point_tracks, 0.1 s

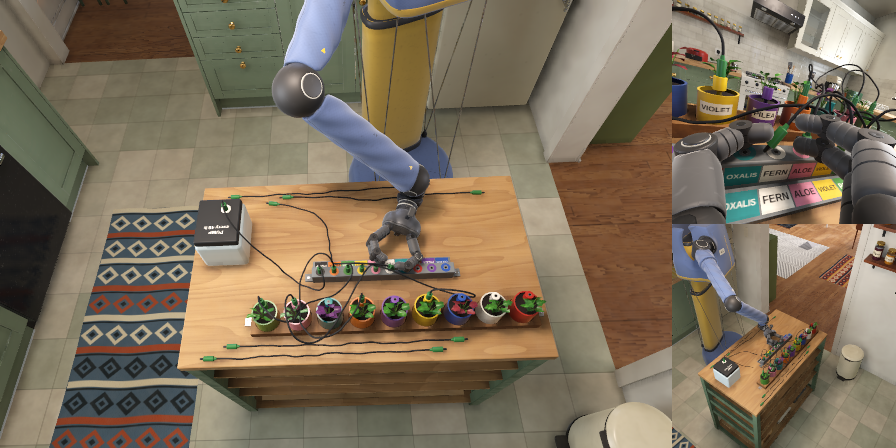R 146 114 1218, -32 83 -46, -93 -36 1, 23, tips 0 -24 159, 15 22 160, -15 23 160. Base. Camera 2071, -4 -50 -87
0: (399.5, 228.2, 1.274)
1: (395.9, 267.5, 1.218)
2: (381.1, 261.9, 1.218)
3: (0.000, -0.024, 0.159)
4: (0.015, 0.022, 0.160)
5: (-0.015, 0.023, 0.160)
base: (0.000, 0.000, 0.000)

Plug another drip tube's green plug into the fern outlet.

0: (399.5, 228.0, 1.274)
1: (395.9, 267.3, 1.218)
2: (381.1, 261.6, 1.219)
3: (0.000, -0.024, 0.158)
